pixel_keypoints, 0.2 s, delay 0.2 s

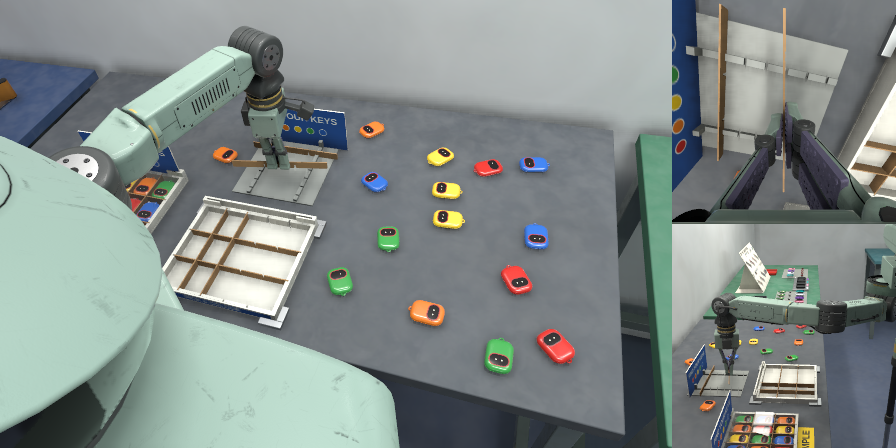R -117 -130 1026, 7 64 77, -10 77 -63, 1. Base. Camera 736, -9 -65 -75

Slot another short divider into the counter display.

R416371414424439421426447425 B500500500
